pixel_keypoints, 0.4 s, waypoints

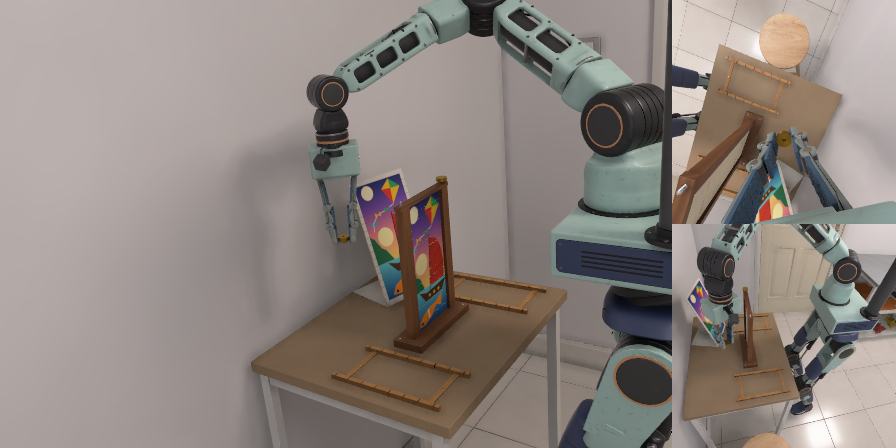R 14 16 1290, 11 94 32, -99 10 5, 23. Base. Camera 703, -12 -94 -32

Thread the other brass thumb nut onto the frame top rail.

R531366481541453487534457476
